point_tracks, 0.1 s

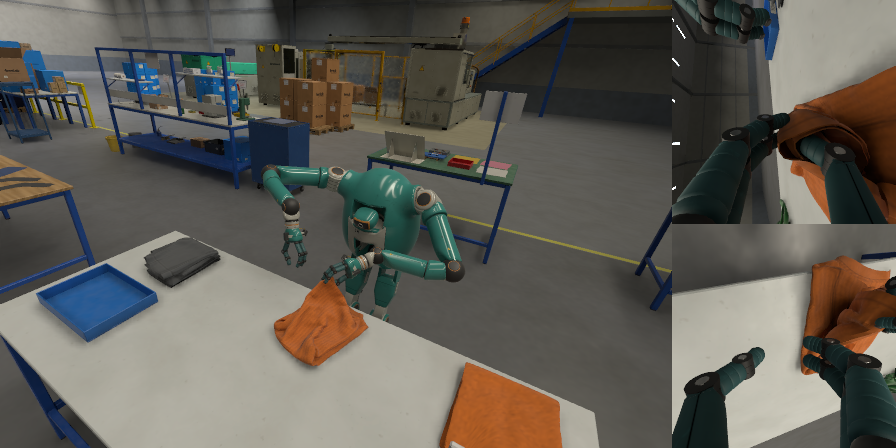R -175 161 1343, 4 99 12, 80 4 -59, 42, tips 0 -30 145, 12 29 146, -12 29 147. L -37 222 1273, -89 39 -25, 20 81 55, 0, tips 0 7 145, 12 -2 147, -12 -3 147. Base. Camera 909, 5 -89 -45
0: (291.6, 233.2, 1.328)
1: (288.0, 260.7, 1.362)
2: (298.7, 262.3, 1.325)
3: (0.000, -0.030, 0.145)
4: (0.012, 0.029, 0.146)
5: (-0.012, 0.029, 0.147)
10: (352.0, 266.1, 1.302)
11: (326.2, 280.6, 1.278)
12: (325.1, 277.0, 1.267)
13: (0.000, 0.007, 0.145)
14: (0.012, -0.002, 0.147)
15: (-0.012, -0.003, 0.147)
base: (0.000, 0.000, 0.000)

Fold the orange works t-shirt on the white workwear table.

0: (293.8, 233.1, 1.335)
1: (289.5, 261.1, 1.361)
2: (301.1, 262.2, 1.325)
3: (0.000, -0.031, 0.145)
4: (0.012, 0.031, 0.146)
5: (-0.012, 0.031, 0.147)
10: (354.6, 264.4, 1.267)
11: (327.6, 278.6, 1.248)
12: (326.4, 275.0, 1.237)
13: (0.000, -0.025, 0.125)
14: (0.012, 0.023, 0.132)
15: (-0.012, 0.022, 0.132)
